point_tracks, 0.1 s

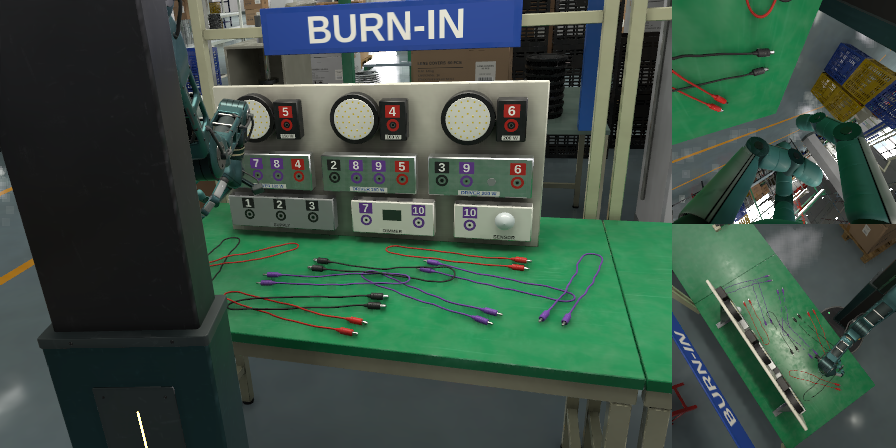R -320 -25 1380, -50 85 -15, -41 -38 -83, 37, tips 0 30 106, 22 13 152, -22 13 153. Base. Camera 676, -7 -92 -39
0: (224.2, 168.8, 1.398)
1: (204.1, 217.2, 1.404)
2: (189.3, 207.3, 1.356)
3: (0.000, 0.030, 0.106)
4: (0.022, 0.013, 0.152)
5: (-0.022, 0.013, 0.153)
base: (0.000, 0.000, 0.000)

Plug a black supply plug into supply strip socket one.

0: (212.9, 174.5, 1.401)
1: (199.5, 225.4, 1.392)
2: (186.8, 215.9, 1.342)
